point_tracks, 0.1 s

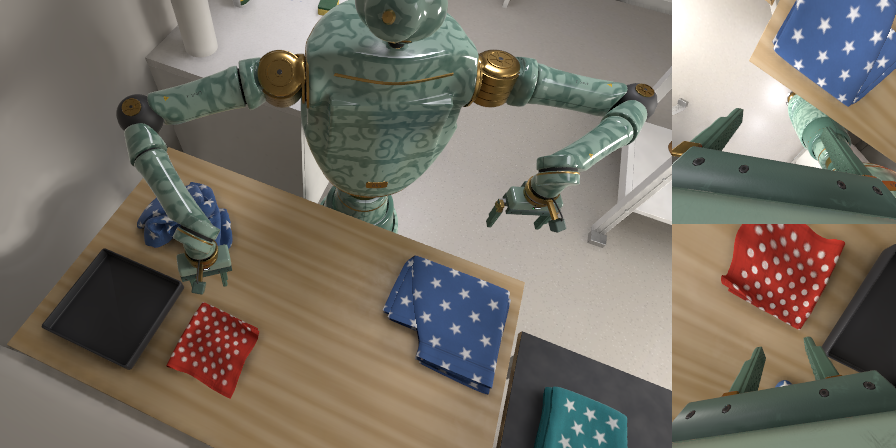R -305 146 1024, -10 61 79, -94 20 -27, 55. L 435 -3 1027, -5 50 87, -100 -4 -3, 109. Base. Camera 1090, 5 -50 -86
0: (202.3, 256.0, 0.930)
1: (225.1, 279.4, 1.034)
2: (193.8, 286.7, 1.014)
10: (536.3, 194.5, 0.923)
11: (487.3, 220.6, 1.025)
12: (539.2, 222.9, 1.029)
base: (0.000, 0.000, 0.000)

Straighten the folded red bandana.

0: (205.6, 259.2, 0.926)
1: (228.2, 282.1, 1.031)
2: (196.9, 290.0, 1.010)
10: (536.4, 194.5, 0.923)
11: (487.4, 220.6, 1.025)
12: (539.3, 222.9, 1.029)
base: (0.000, -0.001, -0.014)
